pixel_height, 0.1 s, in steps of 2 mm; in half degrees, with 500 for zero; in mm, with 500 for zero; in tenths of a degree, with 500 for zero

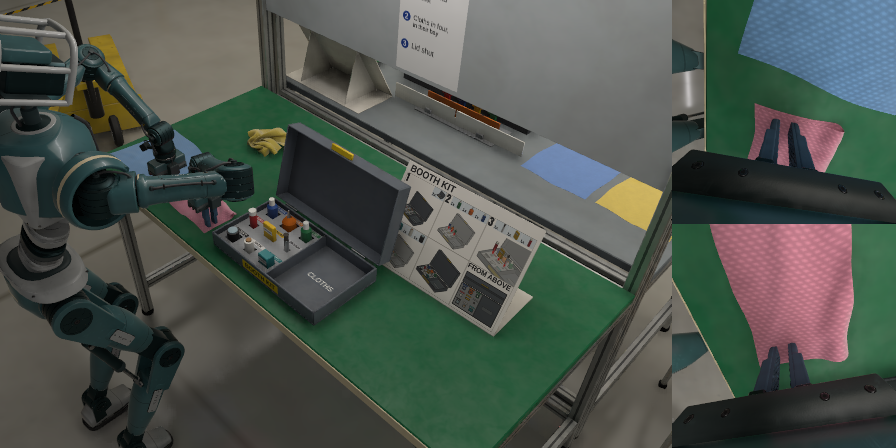R -364 1280 1507, -1 100 0, 72 0 70, 13. L -513 1280 1665, 0 100 0, 70 0 71, 13. Base. Camera 2094, 1 65 76, 100 -1 0

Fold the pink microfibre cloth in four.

R210221406500500500500 L170188406499500501500 B500500500
